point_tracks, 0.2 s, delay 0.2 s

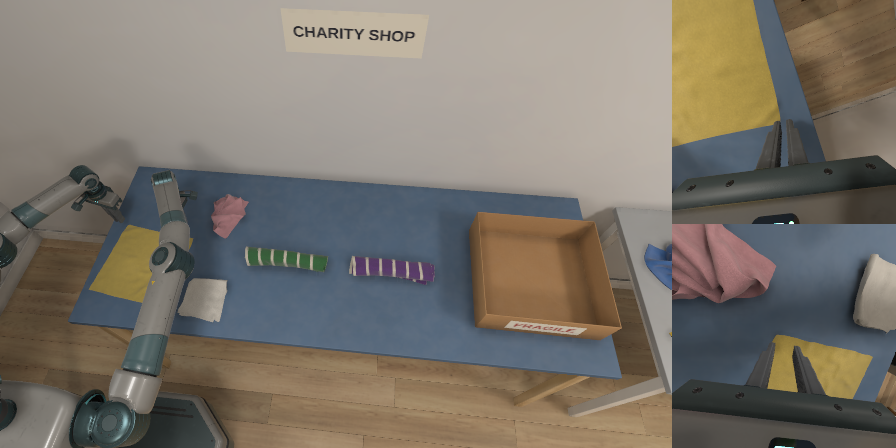R -587 38 1605, 0 71 71, -11 70 -70, 33. L -857 -22 1644, 1 53 85, -95 -26 17, 10. Base. Camera 2245, -2 -53 -85
0: (174.5, 210.3, 1.520)
1: (185.5, 228.0, 1.623)
2: (180.5, 237.9, 1.586)
10: (103.2, 200.2, 1.542)
11: (114.8, 216.6, 1.646)
12: (121.3, 218.5, 1.641)
base: (0.000, 0.000, 0.000)

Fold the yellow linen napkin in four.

0: (168.8, 208.2, 1.477)
1: (181.4, 223.5, 1.588)
2: (176.1, 235.0, 1.553)
10: (98.0, 199.9, 1.506)
11: (110.3, 215.5, 1.614)
12: (116.4, 220.2, 1.602)
